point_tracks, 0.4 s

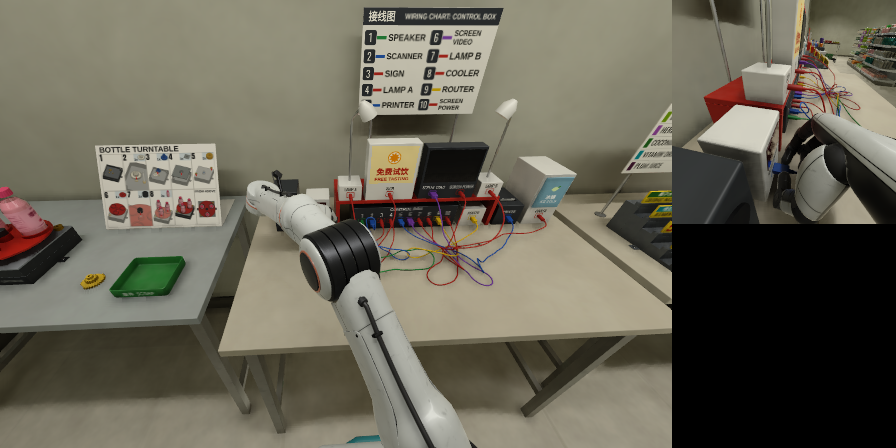R -64 9 965, 2 37 93, 100 2 -3, 4, tips 21 49 154, 26 84 158, 9 64 89, -14 62 79, -32 59 72. Base. Head -3 37. Camera 622, 0 -80 -60
0: (314.8, 211.9, 0.854)
1: (314.5, 225.2, 0.965)
2: (320.9, 225.4, 0.964)
3: (0.021, 0.049, 0.154)
4: (0.026, 0.084, 0.158)
5: (0.009, 0.064, 0.089)
6: (-0.014, 0.062, 0.079)
7: (-0.032, 0.059, 0.072)
base: (0.000, 0.000, 0.000)
head: (-0.051, 0.644)

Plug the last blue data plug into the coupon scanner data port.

0: (314.8, 211.9, 0.854)
1: (313.0, 225.3, 0.966)
2: (322.5, 225.5, 0.965)
3: (0.023, 0.041, 0.154)
4: (0.025, 0.092, 0.157)
5: (0.009, 0.062, 0.098)
6: (-0.014, 0.059, 0.083)
7: (-0.031, 0.057, 0.077)
